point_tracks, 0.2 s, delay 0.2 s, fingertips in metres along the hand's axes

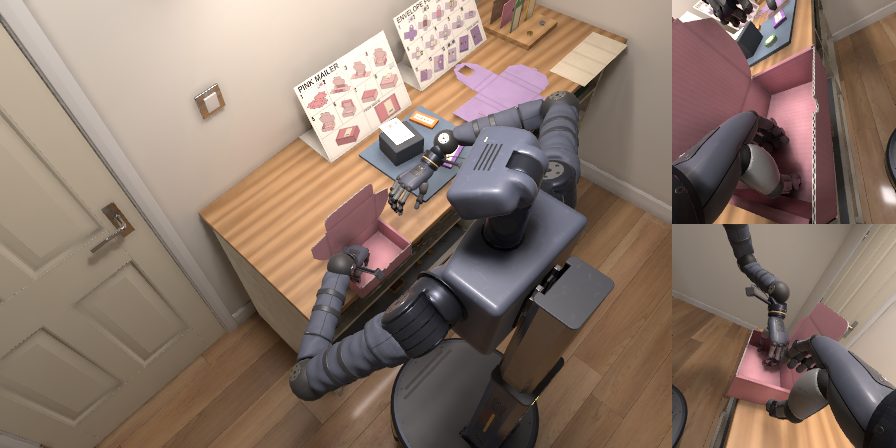R 217 -48 1499, -14 82 56, -82 22 -52, 56, tips 15 11 124, 21 82 125, 4 83 125, -13 83 121, -27 85 109. L 78 143 1540, 10 56 82, -31 80 -51, 46, tips 15 -14 124, 21 -74 125, 4 -77 125, -13 -77 122, -27 -79 109. Base. Camera 2184, -11 -57 -82
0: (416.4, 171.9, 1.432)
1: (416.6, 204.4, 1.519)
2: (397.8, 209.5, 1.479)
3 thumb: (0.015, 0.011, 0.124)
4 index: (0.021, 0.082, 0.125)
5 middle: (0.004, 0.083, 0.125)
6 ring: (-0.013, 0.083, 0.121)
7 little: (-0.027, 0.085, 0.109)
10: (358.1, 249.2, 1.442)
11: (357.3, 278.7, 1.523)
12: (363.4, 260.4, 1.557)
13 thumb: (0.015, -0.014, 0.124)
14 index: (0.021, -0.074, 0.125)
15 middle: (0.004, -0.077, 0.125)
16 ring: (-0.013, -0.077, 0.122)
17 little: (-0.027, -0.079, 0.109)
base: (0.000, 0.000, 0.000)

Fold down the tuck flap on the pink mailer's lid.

0: (423.1, 154.5, 1.428)
1: (415.6, 192.9, 1.496)
2: (396.9, 190.2, 1.451)
6 ring: (-0.012, 0.083, 0.121)
10: (358.2, 252.1, 1.453)
11: (358.3, 279.2, 1.538)
12: (362.9, 265.2, 1.565)
13 thumb: (0.017, -0.028, 0.123)
14 index: (0.021, -0.078, 0.126)
15 middle: (0.004, -0.076, 0.125)
